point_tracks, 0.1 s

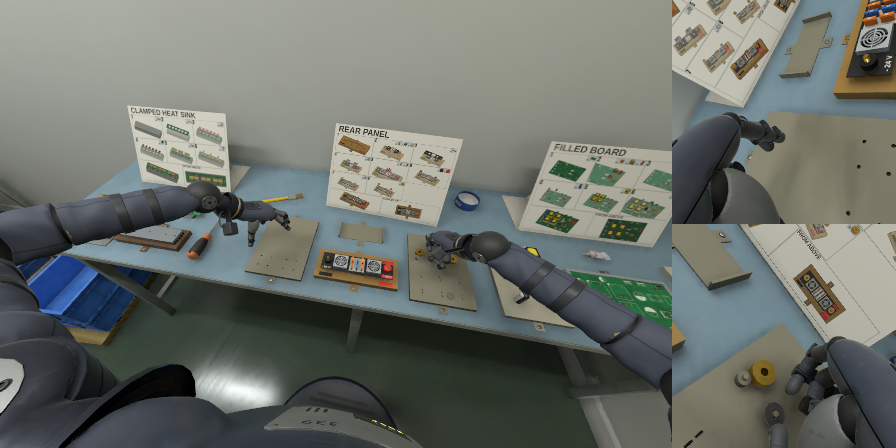R 302 104 701, 0 66 75, -17 -74 65, 17, tips 17 25 107, 17 69 108, 7 44 74, -9 40 66, -22 39 59. L -202 31 679, 0 65 76, -82 43 -37, 96, tips 15 12 123, 23 -106 124, 6 -106 125, -10 -40 66, -22 -39 59. Base. Camera 1427, 0 -66 -76
0: (446.1, 232.2, 0.610)
1: (434.3, 261.2, 0.689)
2: (429.1, 251.4, 0.712)
3: (0.017, 0.025, 0.107)
4: (0.017, 0.069, 0.108)
5: (0.007, 0.044, 0.074)
6: (-0.009, 0.040, 0.066)
7: (-0.022, 0.039, 0.059)
10: (258.2, 205.0, 0.589)
11: (250.0, 242.2, 0.658)
12: (285.7, 225.0, 0.701)
13: (0.015, 0.012, 0.123)
14: (0.023, -0.106, 0.124)
15: (0.006, -0.106, 0.125)
16: (-0.010, -0.040, 0.066)
17: (-0.022, -0.039, 0.059)
base: (0.000, 0.000, 0.000)

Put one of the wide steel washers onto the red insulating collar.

0: (445.1, 234.8, 0.617)
1: (433.7, 263.2, 0.696)
2: (428.5, 253.4, 0.720)
5: (0.007, 0.044, 0.073)
7: (-0.021, 0.039, 0.059)
10: (258.1, 205.0, 0.589)
11: (250.0, 242.1, 0.658)
12: (285.6, 225.0, 0.701)
17: (-0.021, -0.039, 0.060)
